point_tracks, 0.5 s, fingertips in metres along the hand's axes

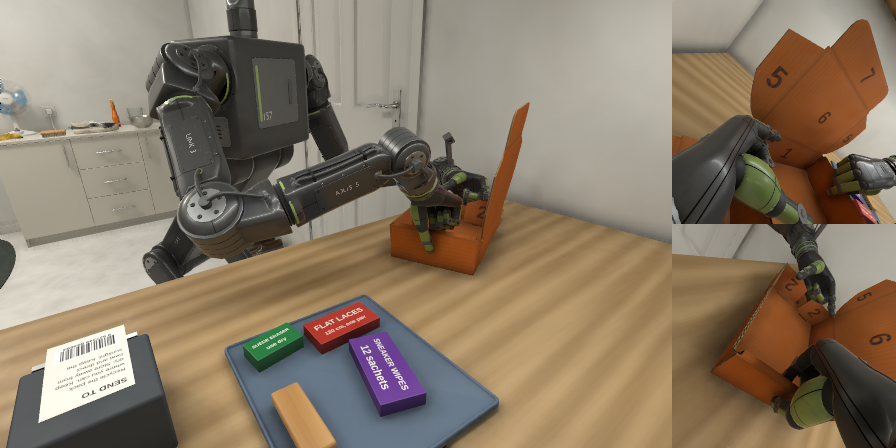R 186 39 701, 17 94 30, 59 -34 73, 1, tips 15 35 124, 17 57 124, 7 46 62, -10 43 56, -22 42 51. L 300 -68 854, -51 44 -74, -86 -16 49, 70, tips 15 12 123, 15 -101 125, 7 -43 74, -10 -40 66, -22 -39 60. Base. Camera 349, -3 -93 -38
0: (425.4, 182.4, 0.666)
1: (429.1, 245.1, 0.694)
2: (433.4, 240.9, 0.709)
3 thumb: (0.015, 0.035, 0.124)
4 index: (0.017, 0.057, 0.124)
5 middle: (0.007, 0.046, 0.062)
6 ring: (-0.010, 0.043, 0.056)
7 little: (-0.022, 0.042, 0.051)
10: (474.3, 176.6, 0.943)
11: (443.8, 191.7, 0.876)
12: (483.1, 196.4, 0.832)
13 thumb: (0.015, 0.012, 0.123)
14 index: (0.015, -0.101, 0.125)
15 middle: (0.007, -0.043, 0.074)
16 ring: (-0.010, -0.040, 0.066)
17 little: (-0.022, -0.039, 0.060)
base: (0.000, 0.000, 0.000)

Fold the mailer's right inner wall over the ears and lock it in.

0: (424.8, 191.6, 0.673)
1: (427.4, 253.3, 0.701)
2: (431.5, 249.3, 0.716)
3 thumb: (0.017, 0.055, 0.117)
4 index: (0.019, 0.041, 0.118)
5 middle: (0.007, 0.045, 0.063)
6 ring: (-0.010, 0.043, 0.057)
7 little: (-0.022, 0.042, 0.050)
10: (474.5, 176.7, 0.943)
11: (443.9, 191.8, 0.876)
12: (483.5, 196.5, 0.831)
13 thumb: (0.015, 0.013, 0.123)
14 index: (0.015, -0.106, 0.123)
15 middle: (0.006, -0.044, 0.074)
17 little: (-0.021, -0.039, 0.059)
